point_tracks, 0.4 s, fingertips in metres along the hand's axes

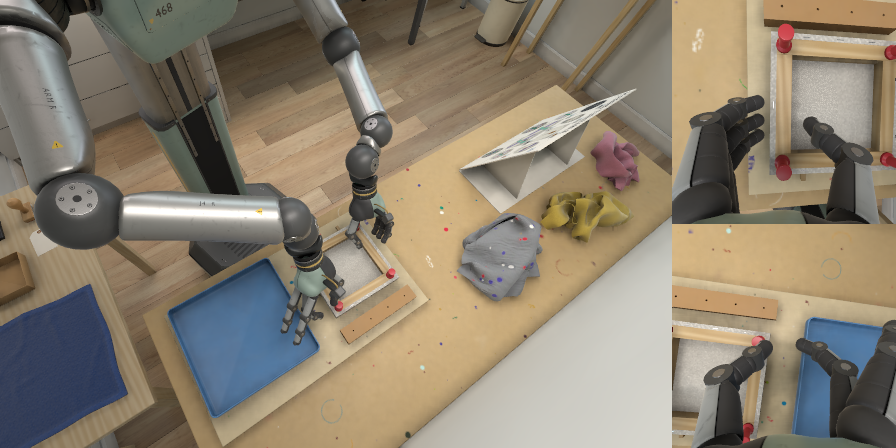R -22 189 803, 21 77 61, -71 55 -45, 26, tips 0 -22 145, 23 103 129, 0 22 147, -23 102 129. L 90 39 949, 13 78 61, -86 39 -32, 45, tips 0 32 145, 23 -31 146, 0 -31 146, -23 -31 147. Camera 1751, 5 -45 -89
0: (312.5, 269.8, 0.730)
1: (332.5, 299.4, 0.813)
2: (318.0, 312.6, 0.792)
3 thumb: (0.000, -0.022, 0.145)
4 index: (0.023, 0.103, 0.129)
5 middle: (0.000, 0.022, 0.147)
6 ring: (-0.023, 0.102, 0.129)
10: (364.8, 201.2, 0.875)
11: (358.0, 242.5, 0.938)
12: (378.2, 232.7, 0.959)
13 thumb: (0.000, 0.032, 0.145)
14 index: (0.023, -0.031, 0.146)
15 middle: (0.000, -0.031, 0.146)
16 ring: (-0.023, -0.031, 0.147)

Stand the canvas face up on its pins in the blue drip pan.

0: (312.9, 269.8, 0.731)
1: (332.7, 299.4, 0.814)
2: (318.3, 312.5, 0.793)
3 thumb: (0.000, -0.023, 0.145)
4 index: (0.023, 0.104, 0.128)
5 middle: (0.000, 0.021, 0.147)
6 ring: (-0.023, 0.102, 0.130)
10: (364.5, 201.4, 0.878)
11: (359.2, 242.9, 0.940)
12: (379.0, 231.8, 0.962)
13 thumb: (0.000, 0.033, 0.145)
14 index: (0.023, -0.031, 0.147)
15 middle: (0.000, -0.031, 0.147)
16 ring: (-0.023, -0.032, 0.147)
